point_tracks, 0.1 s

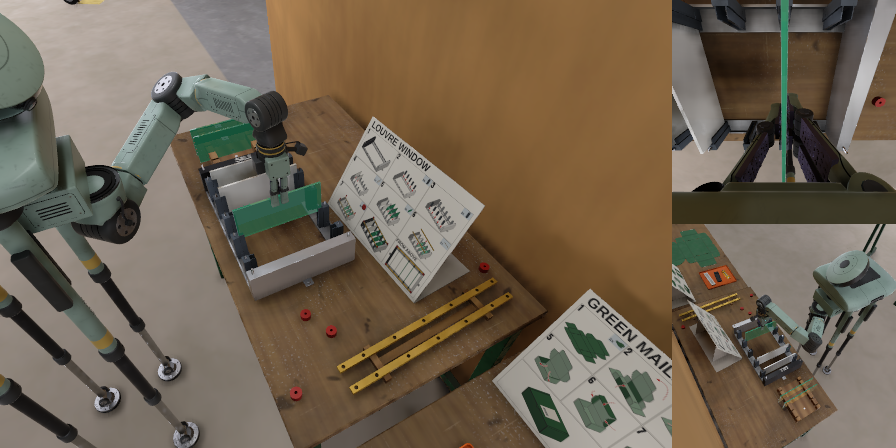R -147 -68 1035, 0 69 72, 46 64 -62, 6. Base. Camera 871, 0 -69 -72
0: (272.1, 158.2, 0.949)
1: (275.5, 193.2, 1.043)
2: (279.2, 199.2, 1.027)
base: (0.000, 0.000, 0.000)

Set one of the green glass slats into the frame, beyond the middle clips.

0: (273.3, 166.8, 0.967)
1: (276.9, 201.1, 1.060)
2: (279.8, 205.8, 1.047)
